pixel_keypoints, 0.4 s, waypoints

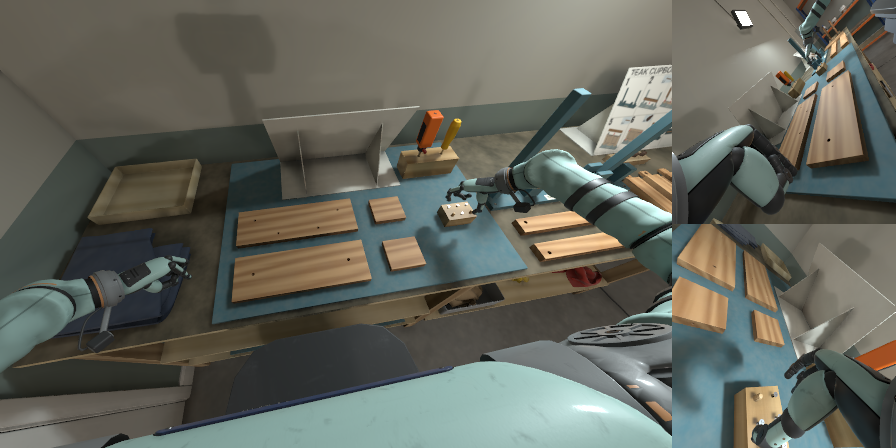R 363 -55 652, -1 56 83, -82 -48 31, 44, tips 13 -1 103, 13 74 100, 5 36 62. L -333 116 501, 20 32 93, -61 78 -14, 0, tips 18 -37 68, 15 -39 104, 5 -37 62. Base. Head -10 52. Camera 598, 1 -56 -83

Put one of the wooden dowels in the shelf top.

R646425500630475506616466494t500519488i501485491m500500501 L296565499348581499354570499t501499500i500499501m500500500 B500500500 E501500
